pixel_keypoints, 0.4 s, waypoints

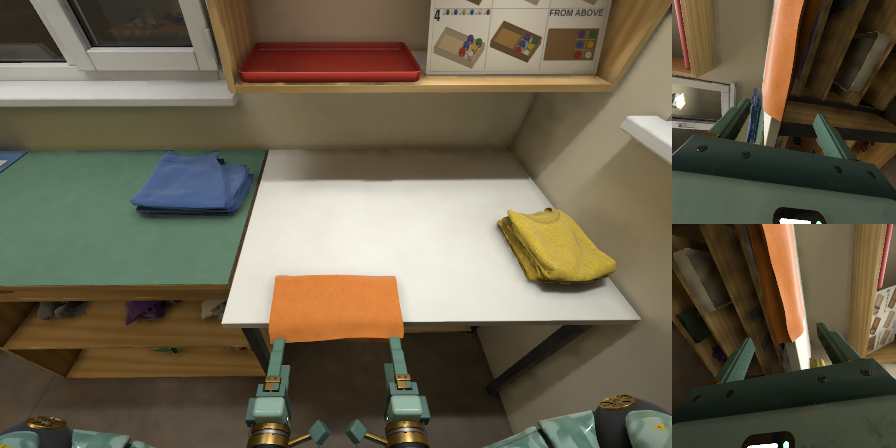R 112 267 580, -1 -59 80, -1 -80 -59, 88. L -108 270 581, -1 -59 81, 0 81 59, 88. Base. Head 0 46. Camera 1361, 0 -70 -72

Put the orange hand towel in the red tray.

R560755592548681572554641561 L440756592451683572445643560 B500500500
